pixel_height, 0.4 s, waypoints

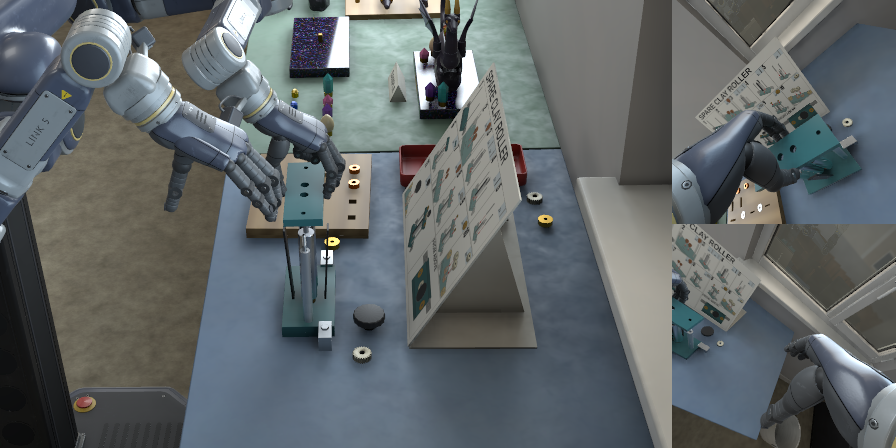R -155 713 1100, 0 100 0, 100 0 -1, 96, tips 15 -12 123, 21 106 124, 4 106 125, -13 107 122, -28 104 102. L -72 880 1389, 1 100 2, -100 1 1, 49, tips 15 -16 125, 24 -80 125, 6 -80 125, -10 -43 56, -22 -42 51. Base. Camera 1100, -2 56 83, 100 3 0

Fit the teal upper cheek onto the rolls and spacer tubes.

R220201386 L303191212500500500485t504458486i497524495m499522494r500501501l501500501 B500500500
